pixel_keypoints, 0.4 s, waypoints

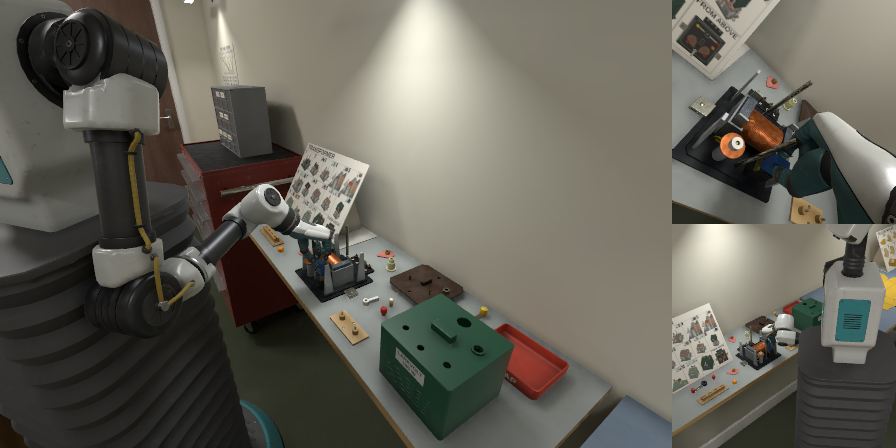R -42 99 811, 18 92 35, 88 -31 36, 0, tips 15 37 124, 16 58 125, 7 45 63, -10 43 56, -22 41 51. Base. Camera 1333, -3 -90 -44

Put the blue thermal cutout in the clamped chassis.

R472493499478558499485554499t504523490i505477489m500500500r500500500l501500500 B500500500
